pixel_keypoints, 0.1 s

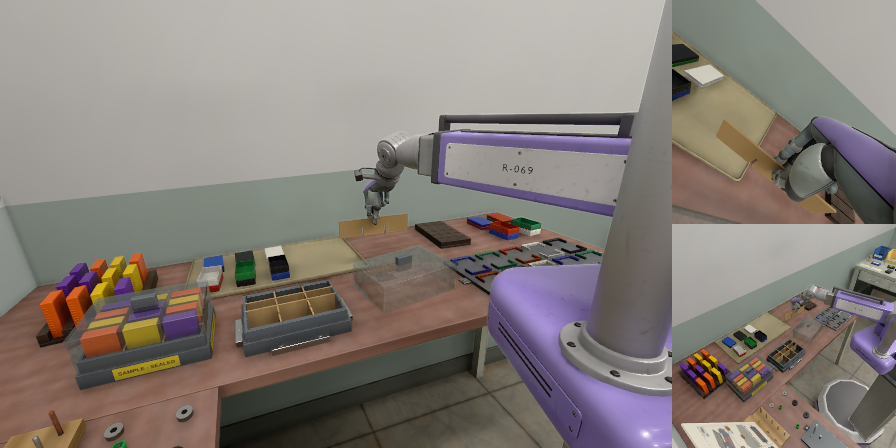R 106 -14 893, 6 94 33, -24 -31 92, 0, tips 15 39 122, 24 54 121, 6 54 123, -9 30 70, -18 31 62. Base. Camera 441, -5 -94 -33

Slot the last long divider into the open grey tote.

R520433451522502448519496458t500504499i500498500m500497499r500500499l501500501
